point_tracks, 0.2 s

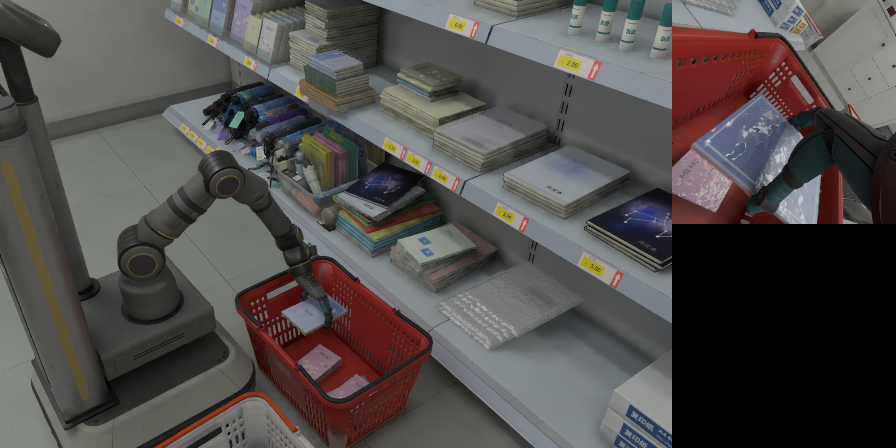R -54 238 1662, -4 85 52, 65 42 -63, 81, tips 13 -18 99, 18 95 101, 4 95 102. Base. Camera 1378, 0 -83 -56
0: (316.1, 275.1, 1.599)
1: (303.4, 301.5, 1.694)
2: (326.7, 320.7, 1.630)
3: (0.013, -0.018, 0.099)
4: (0.018, 0.095, 0.101)
5: (0.004, 0.095, 0.102)
base: (0.000, 0.000, 0.000)

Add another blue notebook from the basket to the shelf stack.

0: (313.3, 250.6, 1.543)
1: (299.3, 280.0, 1.635)
2: (325.1, 298.0, 1.575)
3: (0.013, 0.003, 0.105)
4: (0.018, 0.076, 0.106)
5: (0.004, 0.085, 0.104)
